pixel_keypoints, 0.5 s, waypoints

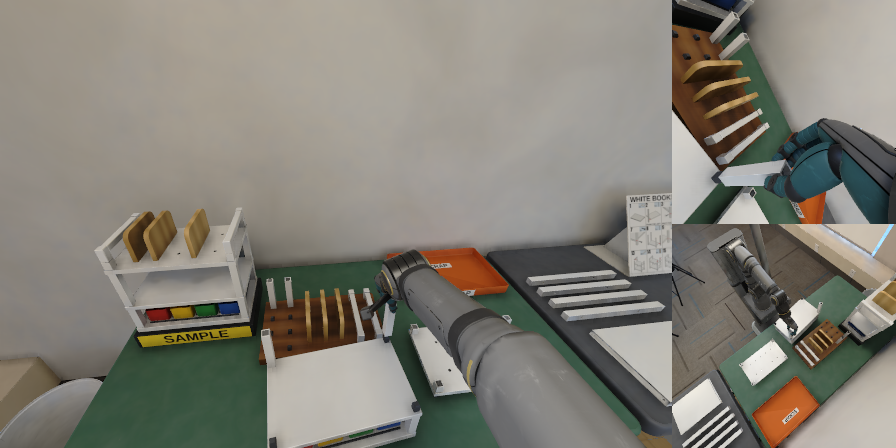R 120 179 613, 26 80 55, -24 -50 83, 13, tips 13 26 105, 18 51 105, 3 51 105. Base. Camera 1439, 0 -86 -52

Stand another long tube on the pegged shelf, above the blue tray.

R544570517554630524550620507t501517494i499489496m500493497 B500501500
